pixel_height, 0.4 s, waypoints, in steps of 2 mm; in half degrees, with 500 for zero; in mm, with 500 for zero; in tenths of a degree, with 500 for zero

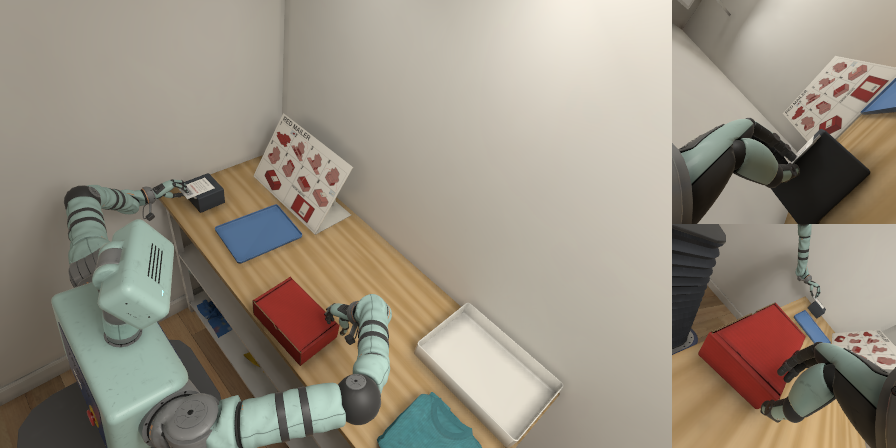R 122 1092 680, 0 100 0, -69 0 73, 37, tips 13 14 105, 18 64 105, 4 64 105. L -453 1133 1246, 58 64 50, -49 77 -41, 3, tips 13 -31 104, 18 -46 105, 3 -48 105. Base. Camera 2012, 8 70 71, 99 -11 0

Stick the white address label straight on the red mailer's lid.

R335325460500500500501t500500500i500500500m500501500 L183185454501500498497t500496499i499505498m500501499 B500500500
